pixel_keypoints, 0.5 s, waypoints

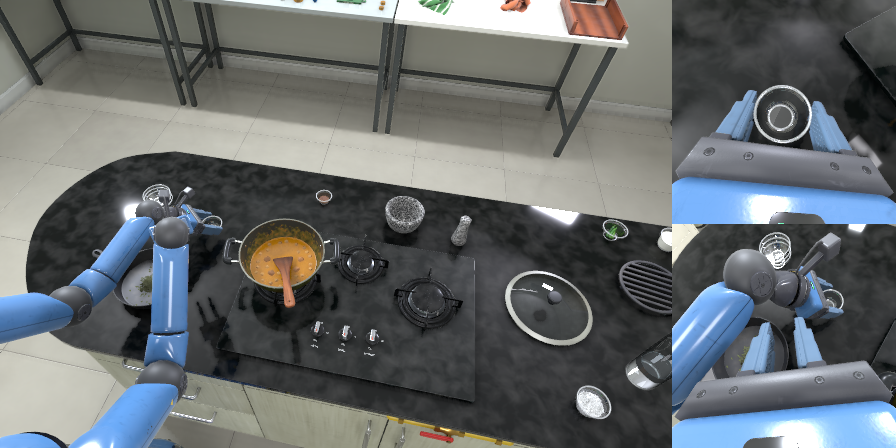R -448 10 1178, -36 -6 93, 87 -37 31, 28. L -405 -2 1415, 56 13 82, 60 62 -51, 66. Base. Camera 1959, 1 -64 -77

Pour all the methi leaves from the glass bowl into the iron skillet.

R336508501 L345490501383513497369484504 B500500500
